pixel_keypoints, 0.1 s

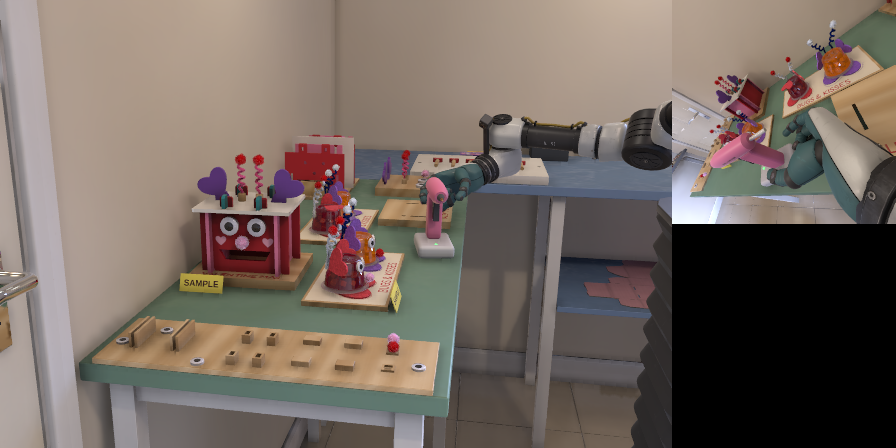R 218 -54 1486, -29 50 -81, -92 9 39, 39, tips 15 10 125, 15 83 126, 6 44 74, -9 40 66, -22 39 60. Base. Camera 434, 0 -96 -27

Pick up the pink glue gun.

R613437484616465479584462480t500500500i500501500m500500499r500500500l500500500 B500500500
